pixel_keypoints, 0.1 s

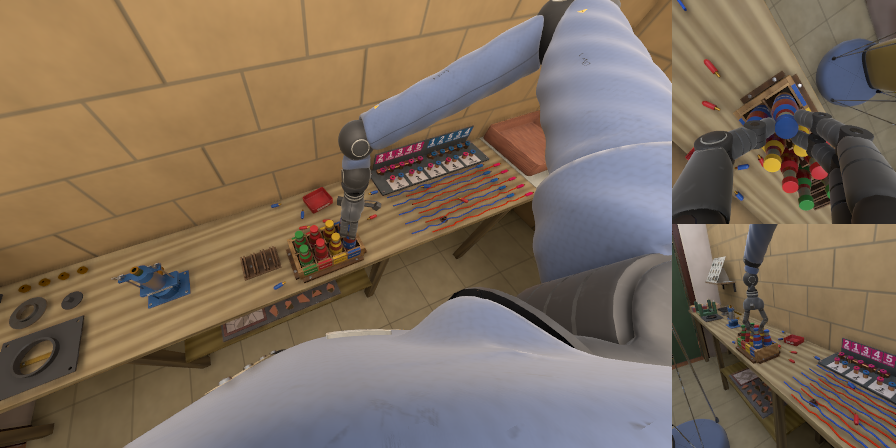R 53 11 854, 0 54 84, -24 82 -53, 20, tips 0 -21 176, 15 22 177, -15 21 178. Base. Head -15 57. Camera 1734, 0 -54 -84

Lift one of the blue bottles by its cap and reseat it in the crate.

R517459452516488453514497461t500518493i500486495m500485494 B500500500
